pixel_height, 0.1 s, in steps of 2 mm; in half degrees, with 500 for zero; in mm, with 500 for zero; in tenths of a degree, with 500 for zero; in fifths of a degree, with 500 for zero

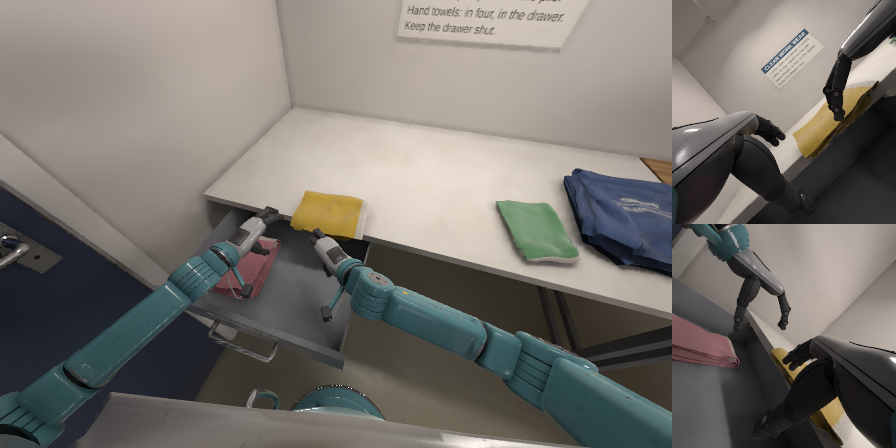R -41 519 322, -25 87 43, -44 -50 75, 90, tips 15 -6 125, 21 99 125, 4 99 126. L -174 490 376, 26 78 57, -33 63 -71, 90, tips 15 6 124, 21 -99 125, 4 -99 125. Base. Head 5 50. Camera 1350, 0 77 64, 100 0 0

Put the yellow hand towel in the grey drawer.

R325255417510510504501t500500500i500500500m500501500 L275234428506500497500t500499500i500500500m500500500 B500500500
